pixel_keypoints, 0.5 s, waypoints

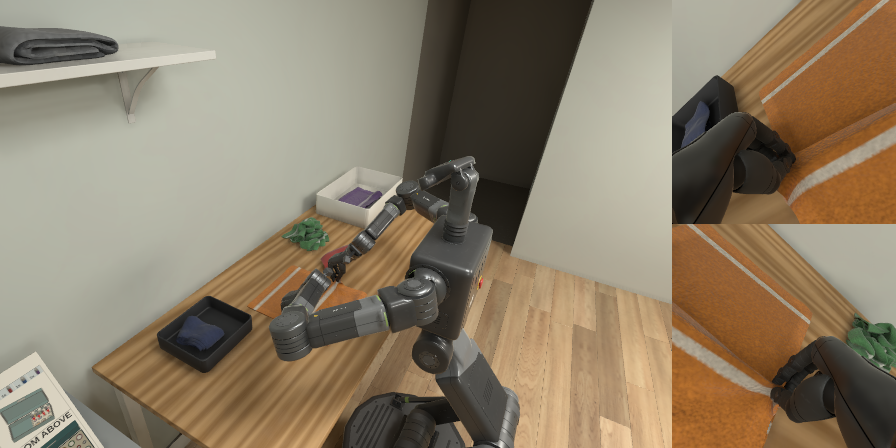R 5 224 1611, 0 88 48, -88 -23 42, 0, tips 19 43 123, 22 58 127, 5 53 124, -13 48 122, -28 50 109. L -142 331 1416, 1 88 48, 87 23 -43, 0, tips 17 -54 119, 22 -58 127, 3 -51 125, -12 -48 122, -28 -50 110. Base. Camera 1052, 5 -86 -50

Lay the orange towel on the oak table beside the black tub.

R501543499504582499496577503t495485502i498505498m499512501r500514500l500513500 L459596497463637497456633501t497523506i499497499m501490501r500486500l500487500 B500500500
